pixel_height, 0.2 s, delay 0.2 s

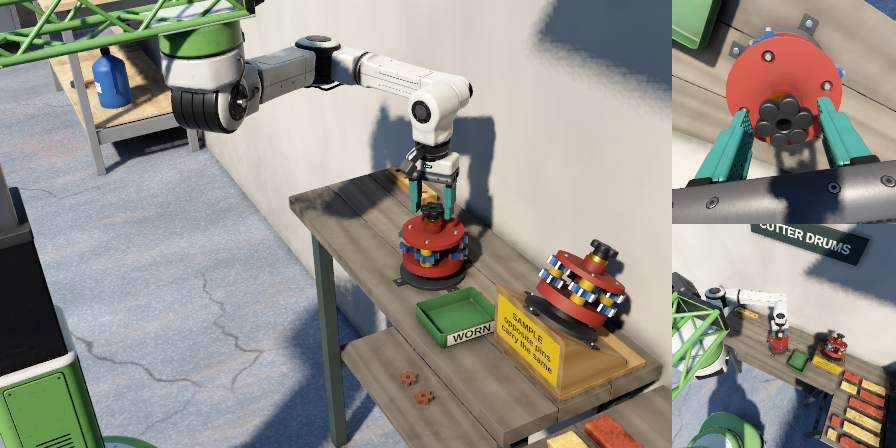R 142 833 1410, 0 100 0, -89 0 46, 60. Base. Camera 990, -3 52 85, 100 7 0

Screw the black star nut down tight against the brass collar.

R432207157500433500474 B500500500
